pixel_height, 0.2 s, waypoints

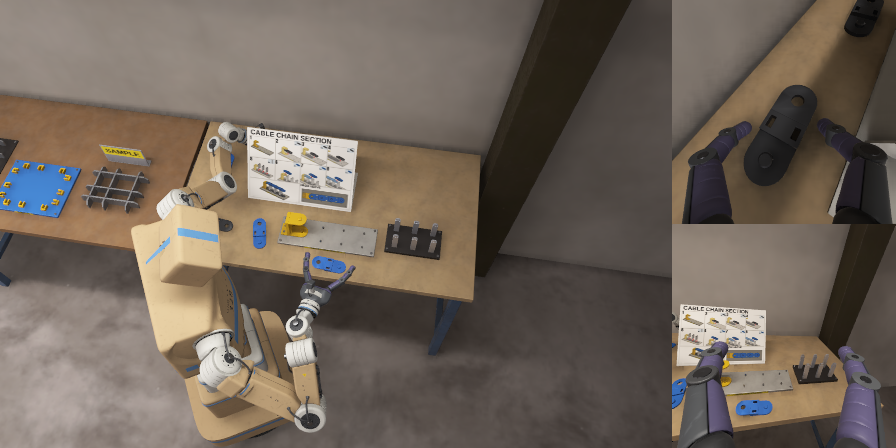R -42 1541 742, 35 7 93, 93 -8 -35, 126, tips 0 -74 146, 0 74 147. L -291 1880 1461, 64 71 28, 40 0 -92, 77, tips 0 47 146, 0 -46 147. Base. Camera 1895, -1 87 50, 100 1 0

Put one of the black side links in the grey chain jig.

R328262355500500500500 L273144013500500500492t500496500i500505500 B500500500
